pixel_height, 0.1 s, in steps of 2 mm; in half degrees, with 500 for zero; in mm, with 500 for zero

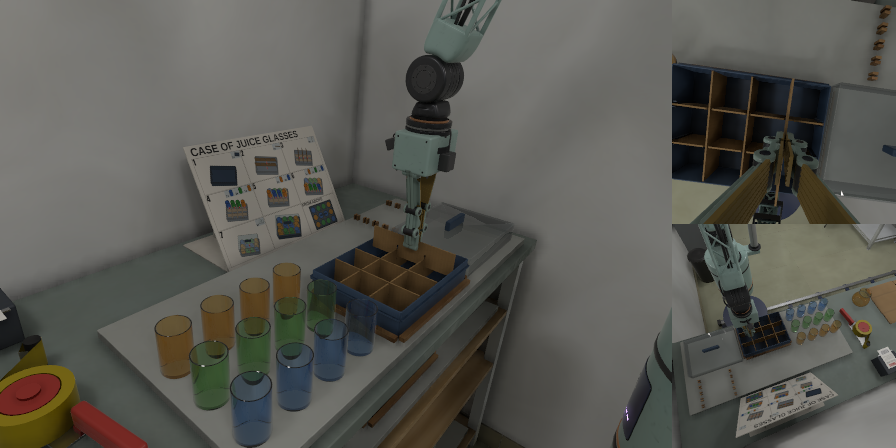R 193 410 867, 1 100 0, 64 -1 77, 1. Camera 1363, 2 40 91, 100 -5 0

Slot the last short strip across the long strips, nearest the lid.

R412239474500500500499
